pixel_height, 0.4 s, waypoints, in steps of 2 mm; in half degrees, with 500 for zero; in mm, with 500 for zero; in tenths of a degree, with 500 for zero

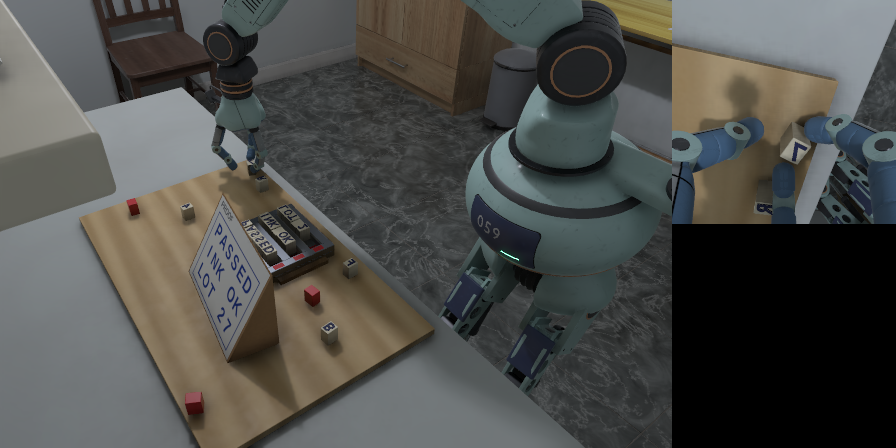R -186 587 942, 0 100 0, 96 0 29, 35, tips 0 -25 147, 22 13 147, -22 13 146. Base. Camera 1429, 0 62 78, 100 0 0

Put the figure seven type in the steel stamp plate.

R245160421500500500476t500513500i489494500m510494501 B500500500
